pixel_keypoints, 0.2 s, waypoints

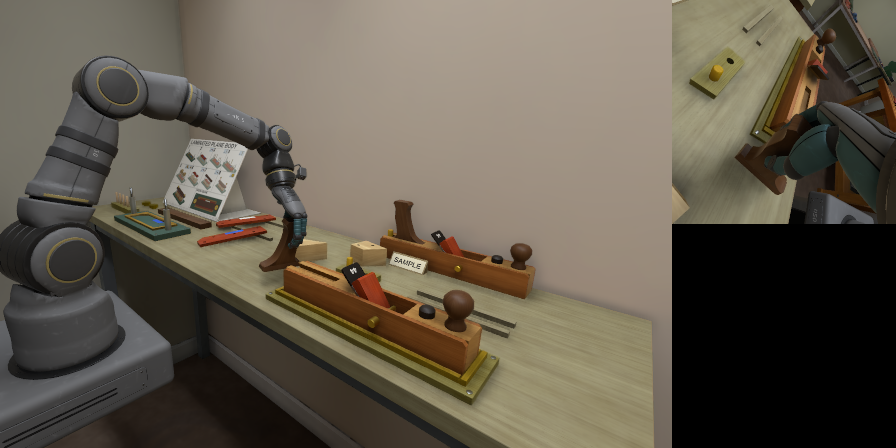R -98 35 766, -16 93 34, 56 37 -74, 19, tips 13 24 104, 18 55 105, 4 55 105. Base. Camera 335, 3 -96 -27

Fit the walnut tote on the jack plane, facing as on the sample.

R466439488442509474451517506t502520493i499487496m500492498 B500501500
